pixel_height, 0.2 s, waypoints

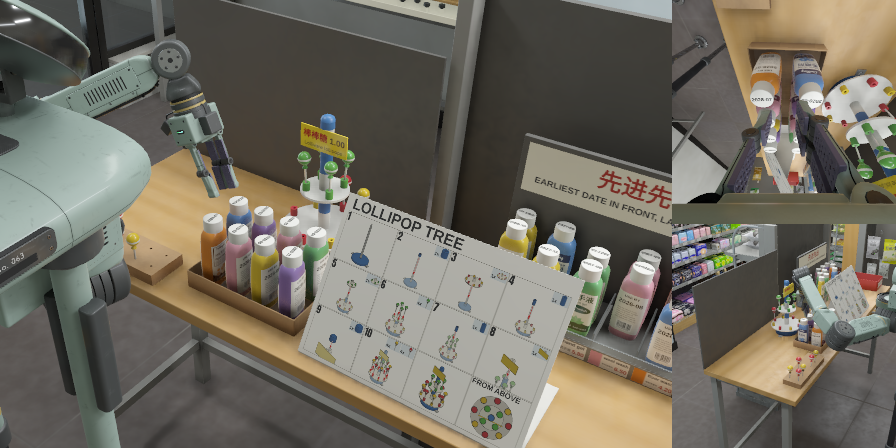R -193 738 1237, 34 91 -23, 53 2 85, 31. Base. Camera 946, 2 55 83, 100 -4 0

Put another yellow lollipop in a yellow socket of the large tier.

R192190189498501497500 B500500500
